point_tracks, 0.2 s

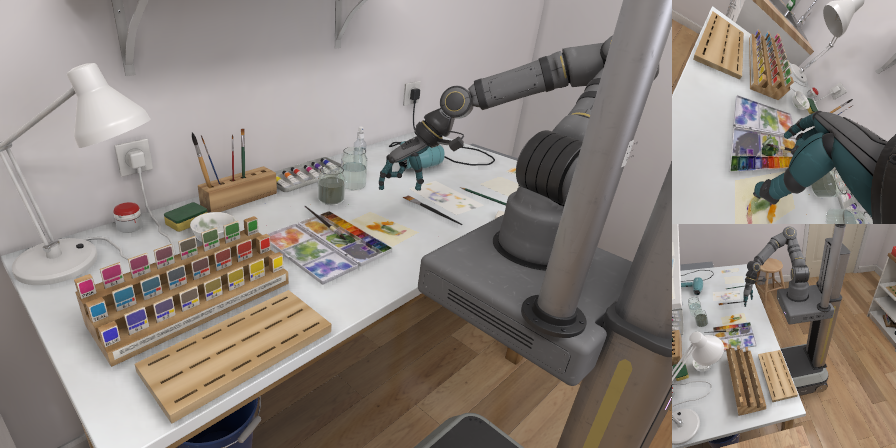R 144 -86 1099, -2 87 49, -100 -1 -3, 48, tips 13 -2 104, 13 80 104, 5 36 62. Base. Camera 634, 2 -87 -49
0: (403.8, 133.8, 1.041)
1: (413.7, 185.2, 1.100)
2: (383.8, 184.7, 1.098)
3: (0.013, -0.002, 0.104)
4: (0.013, 0.080, 0.104)
5: (0.005, 0.036, 0.062)
base: (0.000, 0.000, 0.000)

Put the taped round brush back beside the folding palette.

done
